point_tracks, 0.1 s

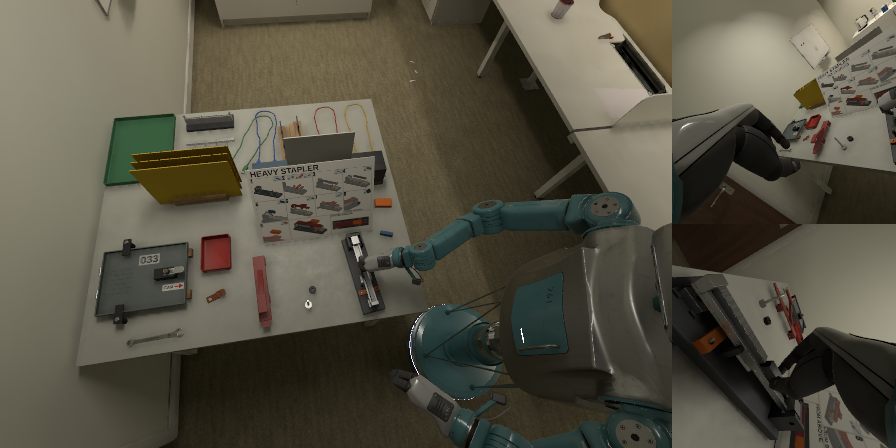R 97 132 1098, -34 3 94, -93 13 -34, 1, tips 16 36 124, 16 59 125, 7 45 63. L 139 339 692, -39 16 90, 73 65 20, 10, tips 15 -29 124, 15 -64 125, 6 -43 74. Base. Camera 1966, 5 -42 -91
0: (379.6, 264.3, 0.985)
1: (366.0, 260.7, 1.101)
2: (360.6, 261.7, 1.094)
3: (0.016, 0.036, 0.124)
4: (0.016, 0.059, 0.125)
5: (0.007, 0.045, 0.063)
10: (436.9, 397.5, 0.584)
11: (403.9, 382.9, 0.695)
12: (394.4, 375.3, 0.689)
13: (0.015, -0.029, 0.124)
14: (0.015, -0.064, 0.125)
15: (0.006, -0.043, 0.074)
base: (0.000, 0.000, 0.000)

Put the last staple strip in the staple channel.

0: (373.9, 265.4, 0.981)
1: (365.2, 260.9, 1.101)
2: (359.7, 262.1, 1.096)
3: (0.017, 0.047, 0.121)
4: (0.018, 0.048, 0.122)
10: (436.9, 397.4, 0.584)
11: (403.9, 382.8, 0.695)
12: (394.4, 375.2, 0.689)
